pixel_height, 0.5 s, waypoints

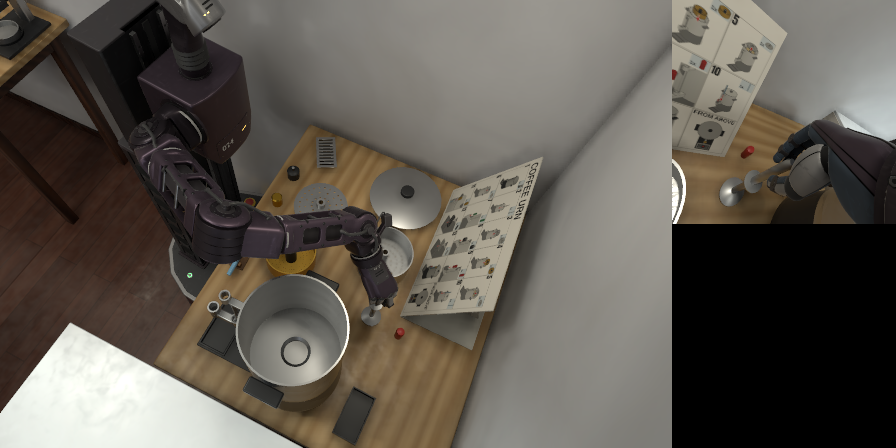R 147 974 347, 0 100 0, 57 0 -82, 16, tips 13 24 105, 20 51 106, 5 53 105, -8 33 56, -18 33 50. Base. Camera 1152, 4 88 47, 100 -5 0

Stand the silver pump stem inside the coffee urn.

R379292177500500500484t500507500i500491500m500492500r500500500l500500500 B500500500
